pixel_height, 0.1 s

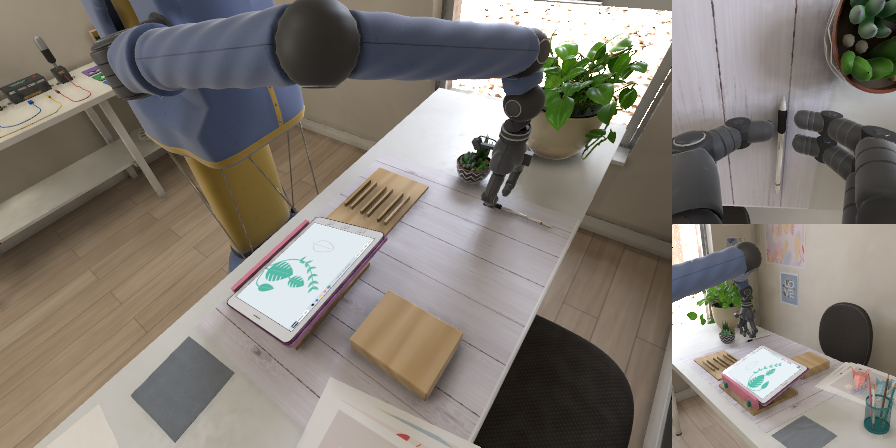R 335 664 677, -1 100 0, 63 0 77, 20, tips 0 -22 158, 15 20 160, -15 21 160. Base. Camera 698, -9 72 68, 99 12 0

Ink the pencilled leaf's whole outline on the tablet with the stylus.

R495197032500500500501t500500500i500500500m500500500 B500500500
